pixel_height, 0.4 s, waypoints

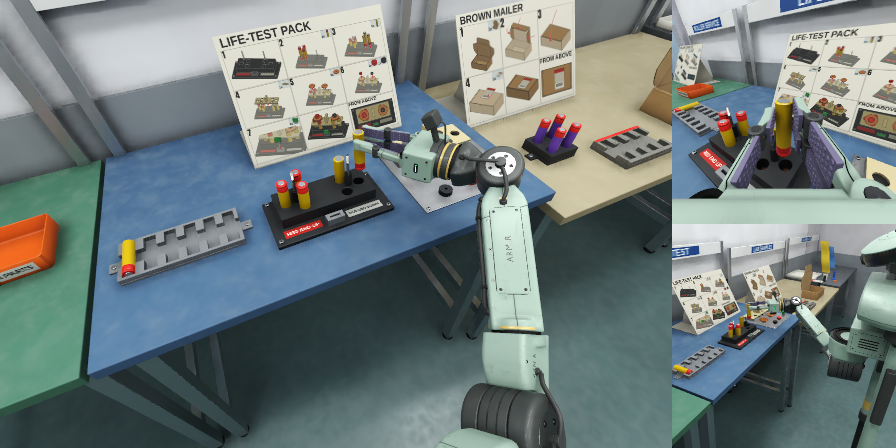R 39 379 555, -84 8 54, 55 3 84, 21. Base. Camera 517, -4 74 67, 100 5 0

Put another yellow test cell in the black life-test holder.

R365153110507497506496 B500500500
